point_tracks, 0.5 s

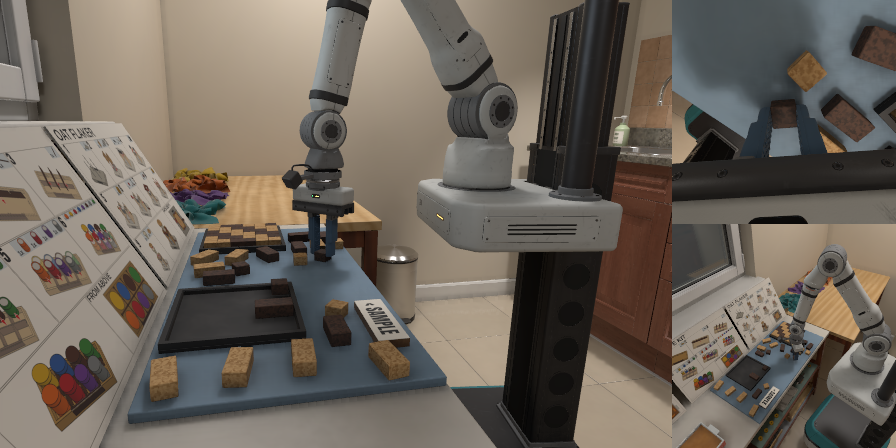R -26 47 847, -1 97 23, -86 -13 50, 24. Camera 278, 1 -97 -23
0: (321.9, 186.1, 0.818)
1: (331.6, 249.3, 0.836)
2: (312.4, 245.7, 0.858)

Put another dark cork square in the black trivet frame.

0: (320.0, 166.4, 0.788)
1: (324.7, 231.4, 0.811)
2: (315.2, 230.2, 0.820)
